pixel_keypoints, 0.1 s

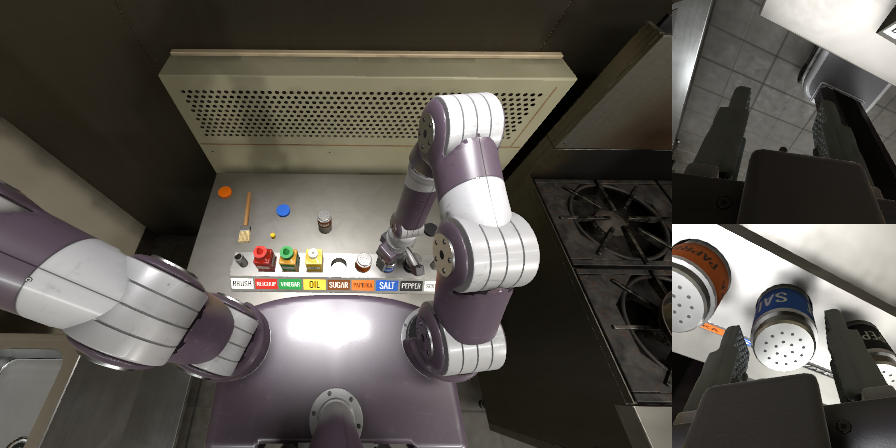R 161 109 789, -1 49 87, 80 -51 30, 59. L -455 167 617, 1 50 87, 97 -23 12, 49. Base. Head 0 60. Camera 1691, 0 -50 -87

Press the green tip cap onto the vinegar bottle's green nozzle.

R563520465544558469563536470 L270579499
